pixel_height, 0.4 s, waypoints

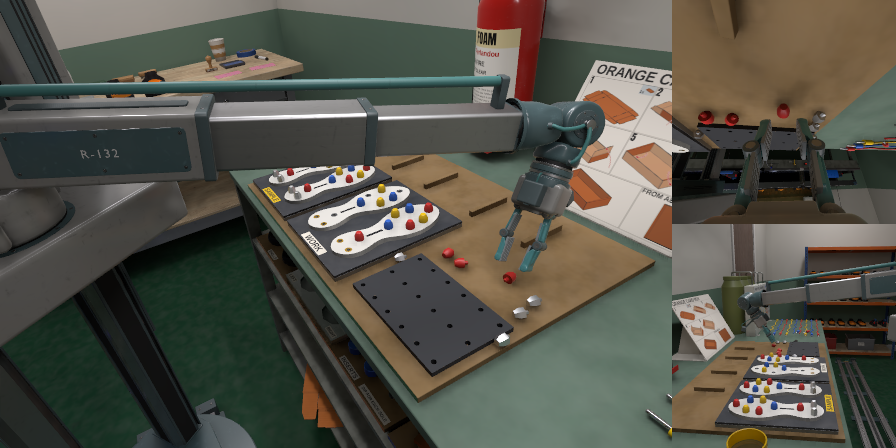R 244 465 564, -40 85 -34, 64 0 -77, 32. Base. Camera 525, -7 54 84, 99 12 0

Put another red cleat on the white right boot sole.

R512270032499508501499 B500500500
